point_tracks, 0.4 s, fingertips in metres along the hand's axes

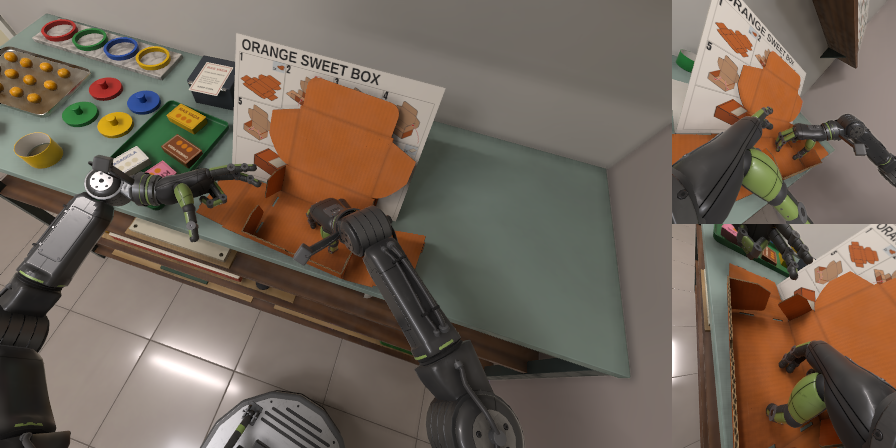R -27 26 699, -6 47 88, -48 -79 39, 56, tips 15 11 124, 24 82 126, 7 82 125, -10 40 66, -21 39 60. L -210 -27 607, 77 63 -5, -61 71 -34, 96, tips 17 31 114, 27 -143 97, 4 -129 119, -10 -37 59, -21 -38 54. Base. Camera 1510, 6 -46 -89
0: (324.3, 206.8, 0.593)
1: (331.0, 248.5, 0.684)
2: (315.2, 221.0, 0.714)
3 thumb: (0.015, 0.011, 0.124)
4 index: (0.024, 0.082, 0.126)
5 middle: (0.007, 0.082, 0.125)
6 ring: (-0.010, 0.040, 0.066)
7 little: (-0.021, 0.039, 0.060)
10: (180.5, 170.4, 0.613)
11: (204.1, 230.8, 0.587)
12: (247.8, 188.9, 0.626)
13 thumb: (0.017, 0.031, 0.114)
14 index: (0.027, -0.143, 0.097)
15 middle: (0.004, -0.129, 0.119)
16 ring: (-0.010, -0.037, 0.059)
17 little: (-0.021, -0.038, 0.054)
base: (0.000, 0.000, 0.000)

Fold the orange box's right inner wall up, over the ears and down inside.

0: (322.6, 208.7, 0.603)
1: (331.3, 252.3, 0.689)
2: (313.9, 222.7, 0.725)
3 thumb: (0.015, 0.010, 0.124)
4 index: (0.025, 0.090, 0.126)
5 middle: (0.007, 0.089, 0.127)
10: (180.7, 170.2, 0.614)
11: (204.2, 230.5, 0.588)
12: (247.9, 188.7, 0.628)
16 ring: (-0.010, -0.037, 0.058)
17 little: (-0.021, -0.038, 0.055)
